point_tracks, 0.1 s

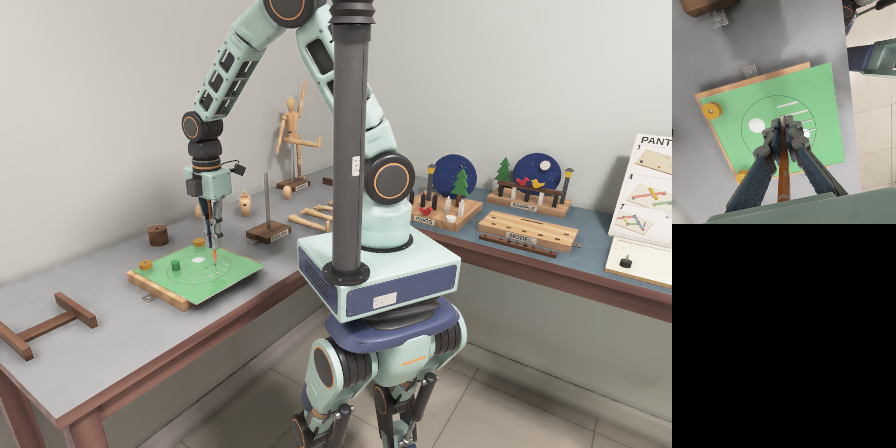R -298 40 1053, -2 92 40, 82 25 -52, 7. Base. Camera 1438, 1 -92 -40
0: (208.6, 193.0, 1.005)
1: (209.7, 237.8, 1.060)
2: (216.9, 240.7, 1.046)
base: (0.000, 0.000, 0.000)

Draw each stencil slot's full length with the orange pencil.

0: (211.5, 194.7, 1.000)
1: (213.5, 240.1, 1.053)
2: (219.0, 242.3, 1.042)
